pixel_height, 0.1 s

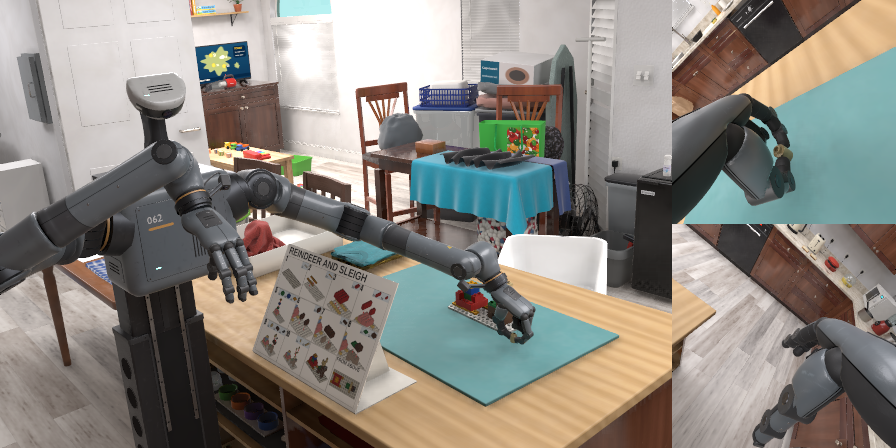R -224 454 1150, 0 100 0, 63 0 -78, 96, tips 17 -13 122, 29 106 123, 6 107 125, -18 107 121. L 379 822 1555, 0 100 1, -78 -1 63, 2, tips 16 -32 107, 25 -57 109, 6 -44 64, -13 -42 57. Base. Camera 862, -2 30 95, 100 8 0

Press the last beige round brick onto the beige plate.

R228281409t500500500 L513322082500497500498t504484493i499516489m500499499r500499499 B500500500
